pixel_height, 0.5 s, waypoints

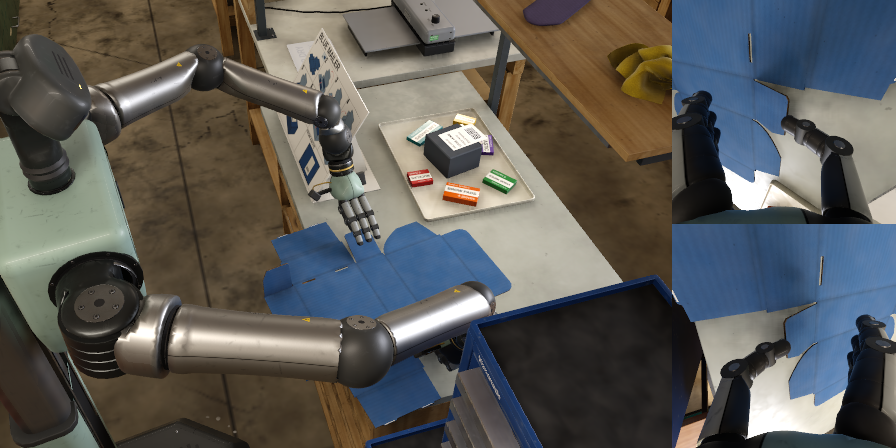R 207 1183 782, -18 90 39, -39 -43 82, 68, tips 0 -2 140, 23 84 142, 0 84 142, -23 84 142. L 35 1182 1138, 19 90 -38, -40 43 81, 73, tips 0 6 139, 23 -84 142, 0 -85 141, -23 -84 141. Base. Camera 1225, 0 72 70, 100 1 0

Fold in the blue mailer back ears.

R435347041500499500489t500511492i500500500m500500500r500500500 L353228043500500500486t500486496i500499499m500499500r500500500 B500500500
